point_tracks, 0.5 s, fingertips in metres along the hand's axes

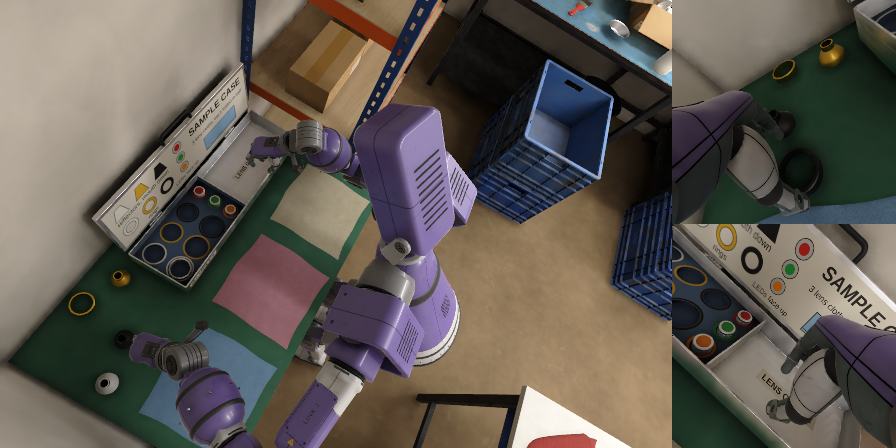R -217 -168 1167, -25 37 89, -94 -32 -12, 22, tips 15 21 124, 15 73 125, 6 44 74, -10 40 66. L -456 312 1008, -25 37 90, 94 33 12, 49, tips 15 -3 125, 15 -90 126, 6 -43 74, -10 -40 66. Base. Camera 1175, 25 -38 -89
0: (264.3, 143.0, 1.060)
1: (267.6, 168.1, 1.169)
2: (253.8, 163.3, 1.164)
3 thumb: (0.015, 0.021, 0.124)
4 index: (0.015, 0.073, 0.125)
5 middle: (0.006, 0.044, 0.074)
6 ring: (-0.010, 0.040, 0.066)
10: (146.4, 341.6, 0.901)
11: (168.0, 350.4, 1.013)
12: (141.1, 342.6, 1.004)
13 thumb: (0.015, -0.003, 0.125)
14 index: (0.015, -0.090, 0.126)
15 middle: (0.006, -0.043, 0.074)
16 ring: (-0.010, -0.040, 0.066)
base: (0.000, 0.000, 0.000)

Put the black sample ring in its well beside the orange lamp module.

0: (264.3, 143.0, 1.060)
1: (267.6, 168.1, 1.170)
2: (253.8, 163.3, 1.164)
3 thumb: (0.015, 0.022, 0.124)
4 index: (0.015, 0.072, 0.125)
10: (148.3, 342.5, 0.922)
11: (169.4, 351.4, 1.033)
12: (142.6, 343.8, 1.024)
13 thumb: (0.015, -0.002, 0.125)
15 middle: (0.006, -0.044, 0.073)
